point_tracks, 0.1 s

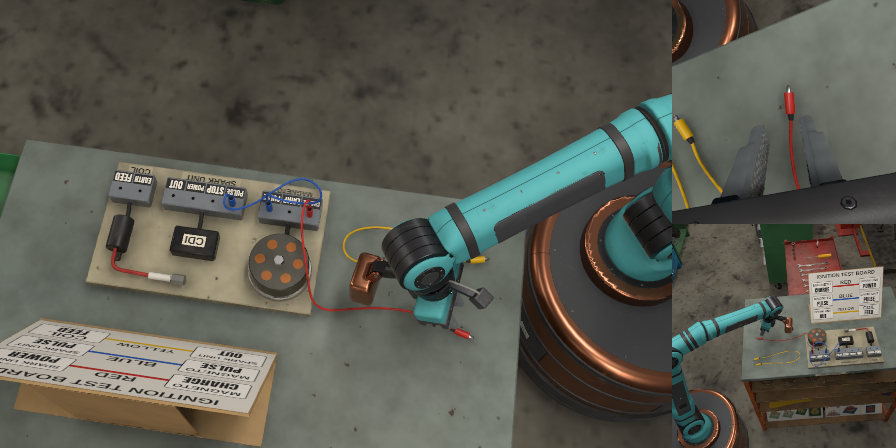R 195 146 1407, 35 46 82, -28 88 -37, 28. Base. Camera 1436, 1 -39 -92
0: (434.1, 282.1, 1.309)
1: (455.7, 297.8, 1.416)
2: (449.0, 324.6, 1.398)
base: (0.000, 0.000, 0.000)

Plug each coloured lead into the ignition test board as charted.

0: (432.6, 283.9, 1.317)
1: (458.6, 302.0, 1.419)
2: (450.2, 328.2, 1.402)
